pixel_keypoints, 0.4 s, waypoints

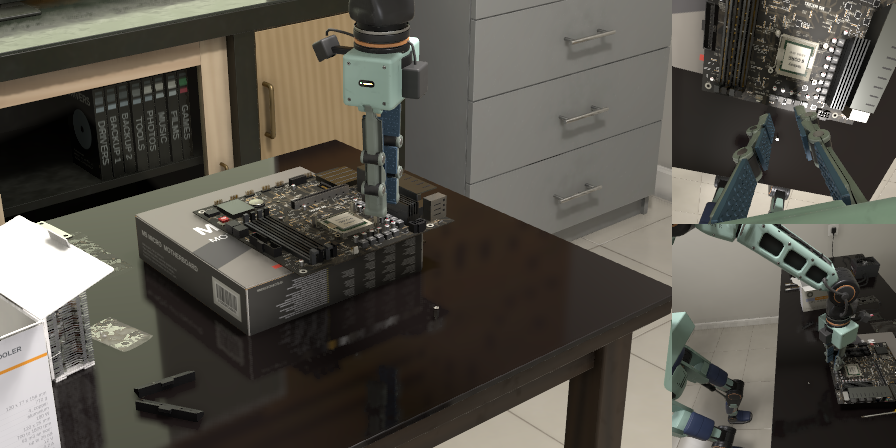R 55 -38 1348, 2 90 43, 39 -41 83, 30. Camera 1416, -2 -91 -42

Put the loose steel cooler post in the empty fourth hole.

R589380470592537468582510472
